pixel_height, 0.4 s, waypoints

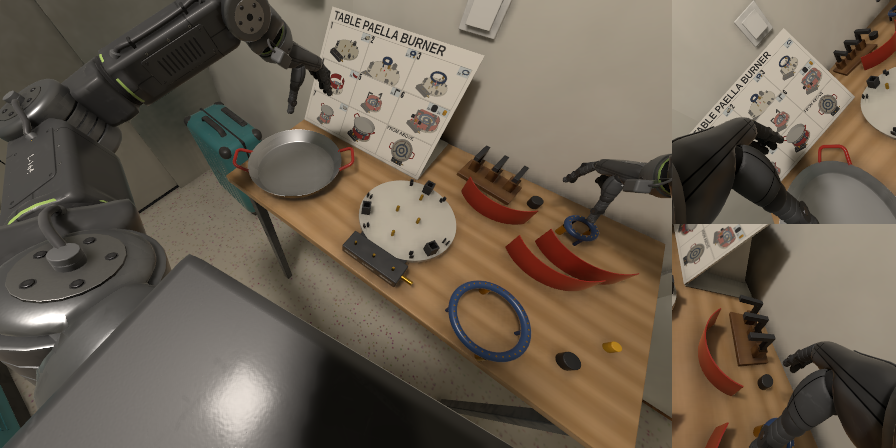R 488 409 322, -1 100 -1, 7 1 100, 81, tips 13 -11 103, 20 89 104, 5 90 105, -9 33 56, -18 33 50. L -55 319 510, 0 100 0, -75 0 -66, 81, tips 13 10 103, 18 -89 104, 3 -90 105, -11 -90 102, -24 -88 86. Base. Head 29 58. Camera 541, 0 84 53, 100 0 0

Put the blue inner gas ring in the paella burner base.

R593218066500489500500t500500500r500500500l500500500 L309098222 B500500500
